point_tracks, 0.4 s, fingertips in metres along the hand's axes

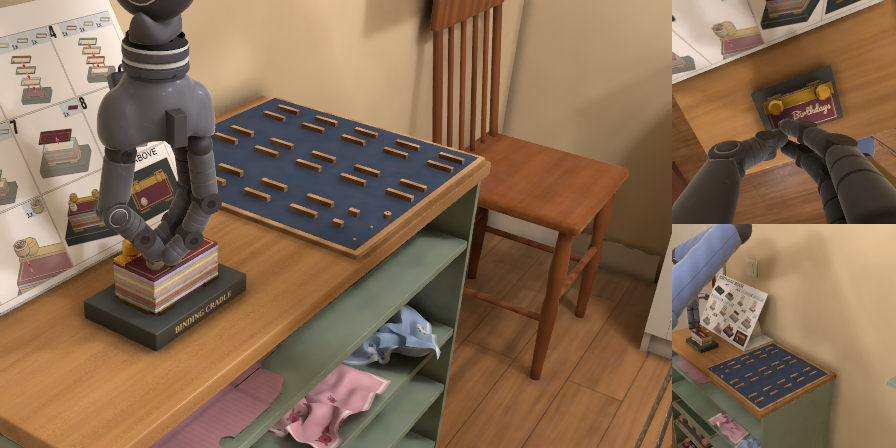R -177 18 903, -8 88 46, 81 -21 54, 0, tips 0 -7 176, 15 4 176, -15 6 178. Camera 1346, 7 -88 -46
0: (156.0, 129.0, 0.847)
1: (148.6, 243.1, 0.897)
2: (167.1, 238.6, 0.908)
3 thumb: (0.000, -0.007, 0.176)
4 index: (0.015, 0.004, 0.176)
5 middle: (-0.015, 0.006, 0.178)

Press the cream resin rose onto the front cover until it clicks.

0: (154.8, 123.5, 0.845)
1: (139.3, 240.6, 0.890)
2: (174.5, 232.1, 0.910)
3 thumb: (0.000, -0.024, 0.177)
4 index: (0.015, 0.022, 0.178)
5 middle: (-0.015, 0.022, 0.179)
